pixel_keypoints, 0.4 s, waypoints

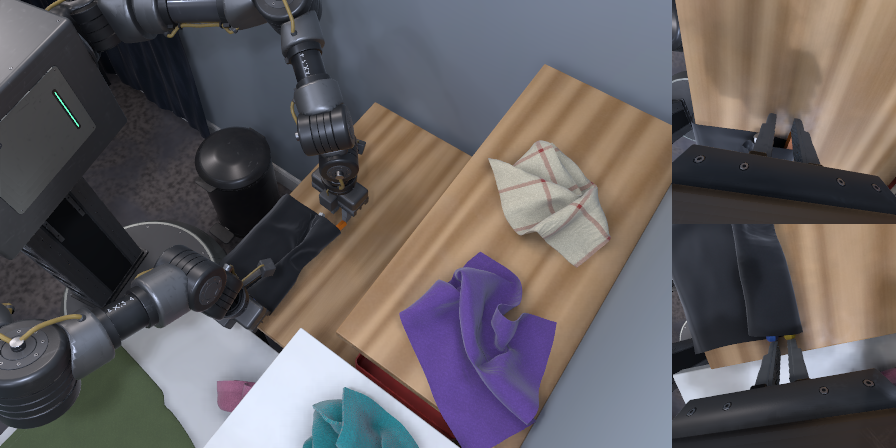R -163 171 1074, 15 31 94, 79 53 -30, 12. L 10 -26 1173, 3 47 88, 76 57 -32, 22. Base. Camera 1842, -3 -47 -88

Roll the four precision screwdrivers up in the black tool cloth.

R396612500410621500422635500 L496439499506491499490475498 B500500500
